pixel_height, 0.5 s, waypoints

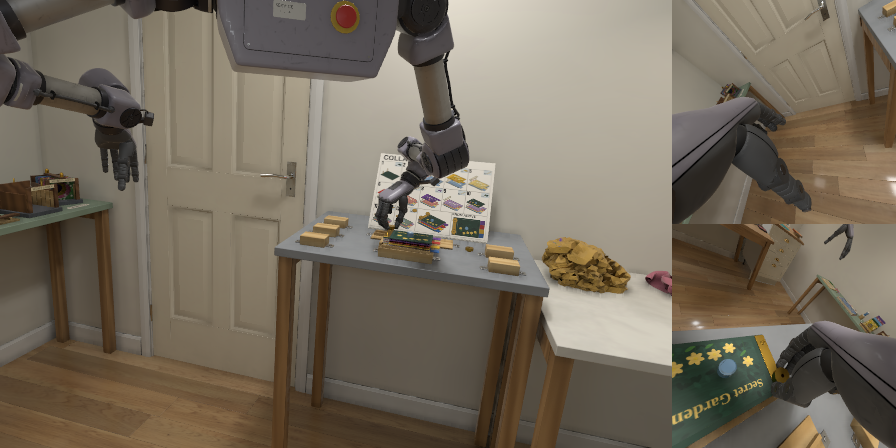R 194 321 1327, 0 100 0, -92 0 -40, 19, tips 15 30 124, 22 65 125, 5 63 125, -11 40 65, -27 38 58. L -474 184 1019, 0 100 0, 26 0 -97, 96, tips 15 12 123, 26 -105 124, 5 -106 125, -16 -106 122, -40 -102 103. Base. Camera 400, 2 24 97, 100 -7 0

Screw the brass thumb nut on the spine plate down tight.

R390224079500563499483t502517495i499492498m500491497r500500494l500500497 L126180216 B500500500
